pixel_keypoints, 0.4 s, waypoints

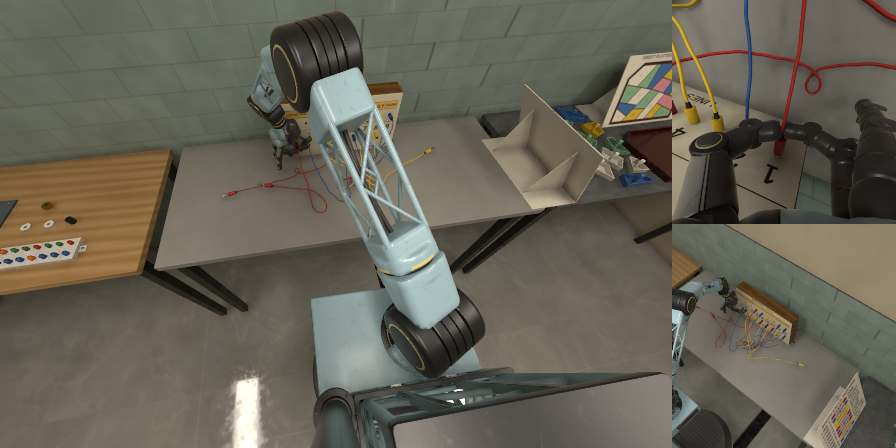R -160 -309 1027, 25 31 92, -91 39 11, 0, tips 0 -15 156, 30 100 174, 0 8 158, -30 102 173. Base. Camera 782, 0 -53 -85

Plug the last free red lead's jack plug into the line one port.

R449359508464385507460388507t500513493i500498501m500480488r500493502 B500500500
